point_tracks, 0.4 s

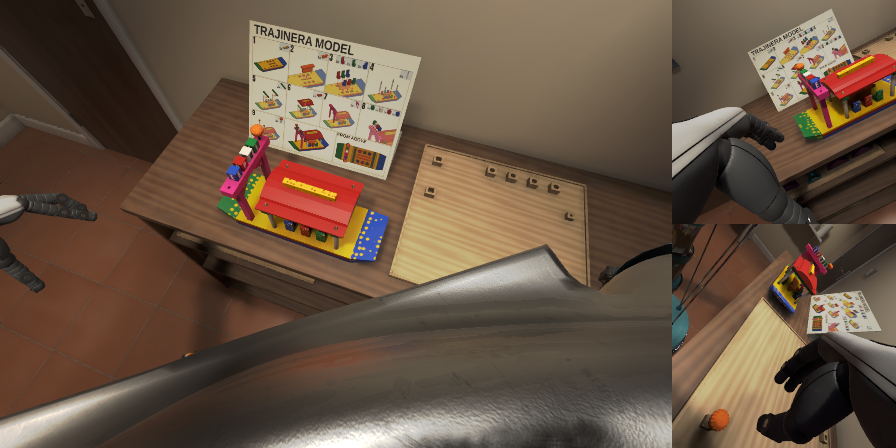R 501 123 517, 6 30 95, -87 -46 20, 39, tips 15 20 125, 21 74 126, 4 74 126. L -415 36 451, 29 50 82, -27 86 -43, 96, tips 15 12 123, 21 -106 124, 4 -106 125. Base. Head -17 63. Camera 682, 0 -45 -89
0: (701.2, 287.0, 0.402)
1: (642.9, 302.6, 0.511)
2: (606.5, 285.3, 0.522)
3: (0.015, 0.020, 0.125)
4: (0.021, 0.074, 0.126)
5: (0.004, 0.074, 0.126)
10: (-44.0, 202.5, 0.354)
11: (33.8, 283.0, 0.426)
12: (85.1, 214.3, 0.477)
13: (0.015, 0.012, 0.123)
14: (0.021, -0.106, 0.124)
15: (0.004, -0.106, 0.125)
base: (0.000, 0.000, 0.000)
head: (-0.301, 1.099)

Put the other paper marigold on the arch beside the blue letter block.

0: (655.5, 303.6, 0.467)
1: (612.7, 314.7, 0.575)
2: (580.7, 298.7, 0.587)
10: (-43.9, 202.5, 0.354)
11: (34.0, 282.9, 0.426)
12: (85.2, 214.1, 0.477)
head: (-0.299, 1.096)
